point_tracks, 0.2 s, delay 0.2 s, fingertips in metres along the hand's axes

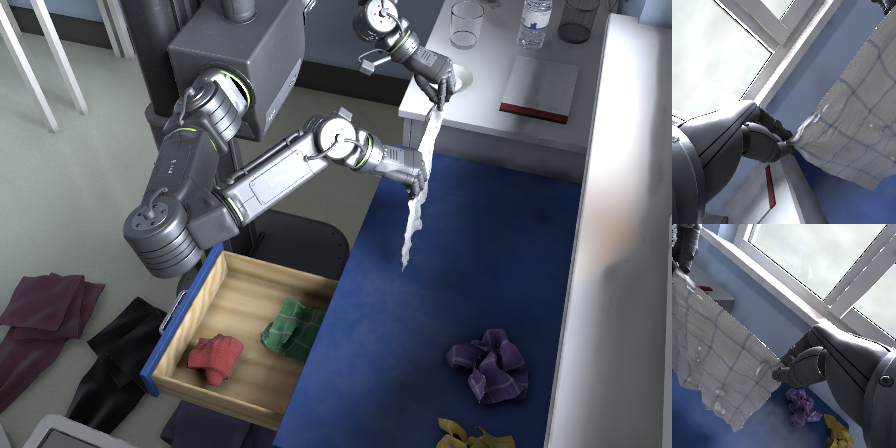R 132 -72 1154, 29 49 82, 96 -11 -27, 0, tips 13 34 105, 15 42 105, 5 40 107, -11 38 103, -23 40 91. L 200 -233 1273, 32 63 71, -81 -20 55, 0, tips 13 -37 104, 21 -42 106, 2 -38 106, -10 -38 102, -23 -40 92. Base. Camera 1217, -3 -64 -77
0: (396.0, 141.1, 1.055)
1: (405.0, 182.3, 1.157)
2: (416.3, 180.8, 1.151)
3 thumb: (0.013, 0.034, 0.105)
4 index: (0.015, 0.042, 0.105)
5 middle: (0.005, 0.040, 0.107)
6 ring: (-0.011, 0.038, 0.103)
7 little: (-0.023, 0.040, 0.091)
10: (424.8, 51.4, 1.188)
11: (434.3, 101.4, 1.279)
12: (443.6, 102.4, 1.268)
13 thumb: (0.013, -0.037, 0.104)
14 index: (0.021, -0.042, 0.106)
15 middle: (0.002, -0.038, 0.106)
16 ring: (-0.010, -0.038, 0.102)
17 little: (-0.023, -0.040, 0.092)
base: (0.000, 0.000, 0.000)

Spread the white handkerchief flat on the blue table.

0: (394.1, 137.6, 1.054)
1: (403.7, 181.0, 1.153)
2: (415.0, 179.4, 1.148)
3 thumb: (0.015, 0.056, 0.095)
4 index: (0.017, 0.030, 0.101)
5 middle: (0.004, 0.032, 0.102)
6 ring: (-0.011, 0.039, 0.102)
10: (424.0, 54.0, 1.193)
11: (433.0, 103.5, 1.284)
12: (442.2, 104.7, 1.273)
13 thumb: (0.015, -0.056, 0.094)
14 index: (0.016, -0.030, 0.101)
15 middle: (0.004, -0.032, 0.102)
16 ring: (-0.010, -0.039, 0.102)
17 little: (-0.023, -0.041, 0.092)
